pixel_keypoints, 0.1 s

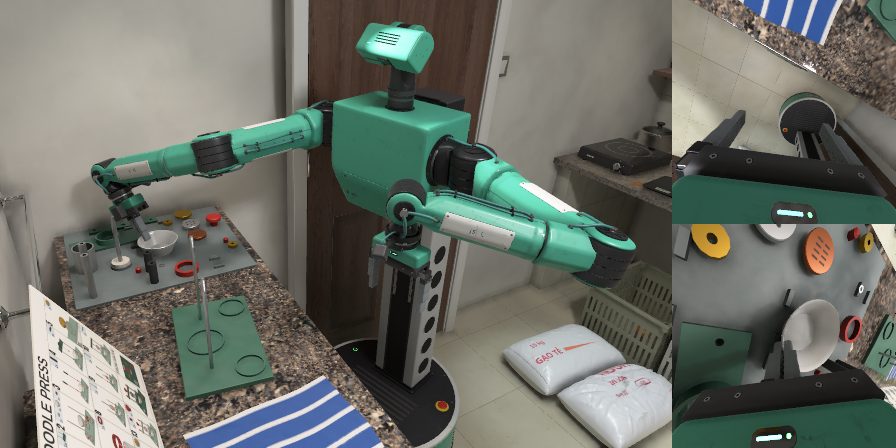R -561 38 1519, 42 88 22, 78 -23 -58, 3. L 124 142 1064, -3 88 48, -73 -35 59, 110. Base. Camera 814, 3 -88 -47

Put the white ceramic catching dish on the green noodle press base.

R288454494307510492310507496 L564527500535582500585622500 B500500500
